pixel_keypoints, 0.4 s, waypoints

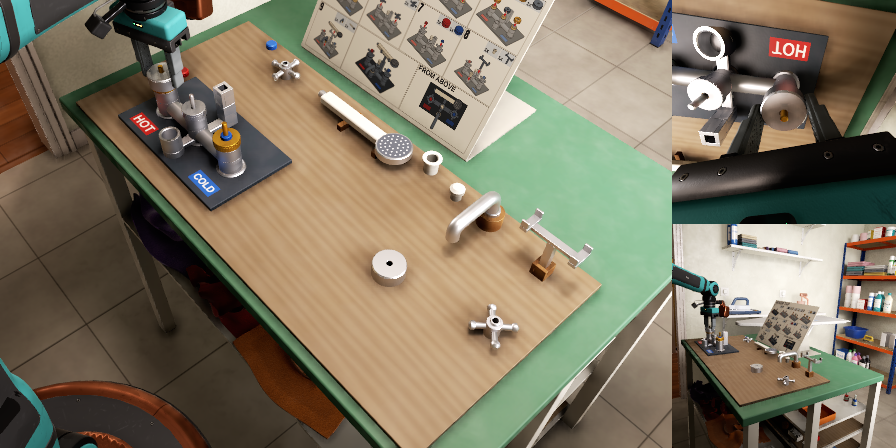R -284 -247 1088, 0 63 78, -88 -37 30, 49. Camera 790, 1 -63 -78

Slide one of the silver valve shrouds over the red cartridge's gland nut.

R312185507342288507313272505
